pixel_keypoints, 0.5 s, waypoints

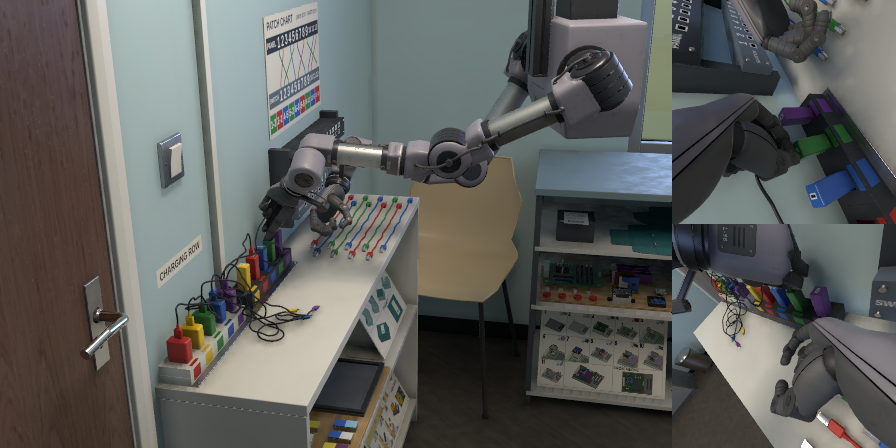R 3 19 2002, 41 72 -55, -89 43 -10, 10, tips 16 29 109, 22 64 109, 5 43 74, -11 40 66, -27 38 59. L -165 21 1956, -59 79 17, -2 20 -98, 0, tips 21 -36 124, 21 -50 120, 5 -42 113, -11 -33 67, -26 -32 61. Base. Camera 785, -3 -94 -34

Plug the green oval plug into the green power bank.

R481459500507505500494515500t500500499i500500500m500500500r500499499l500500500 L460451500430512500431509500t505463480i498519489m500500500r500500500l500499500 B500500500
